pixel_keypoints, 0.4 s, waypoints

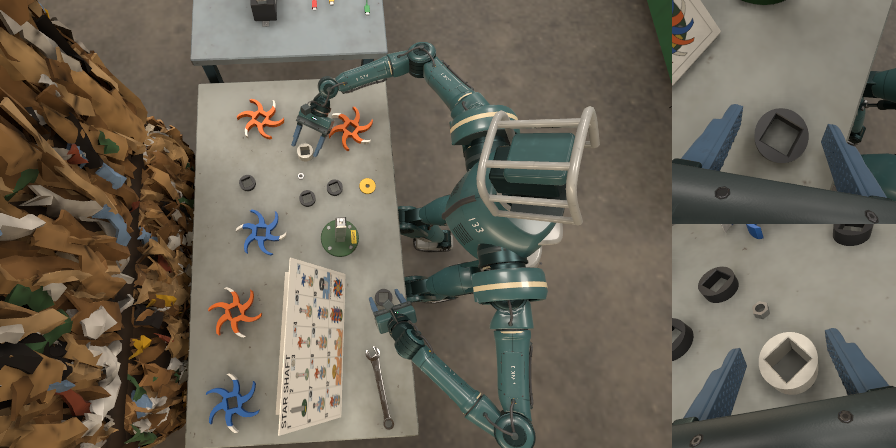R -103 -255 1398, -37 84 40, -89 -45 11, 72. L 148 224 1272, -21 -42 88, 95 -29 8, 72. Base. Camera 1332, 1 -26 -97

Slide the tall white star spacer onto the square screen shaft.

R481340516481398516458380516 L561645500561601500533615500 B500500500
